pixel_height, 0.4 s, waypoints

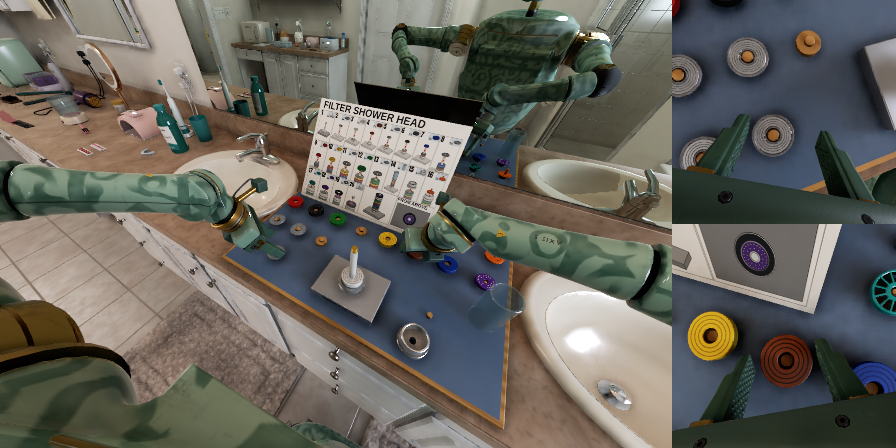R 205 455 364, 1 88 47, 100 0 -2, 59. L -152 425 359, 42 88 22, 49 -1 -87, 64. Base. Camera 493, 0 71 71, 100 0 0

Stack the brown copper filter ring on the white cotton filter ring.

R416245049500500500482 L273242068
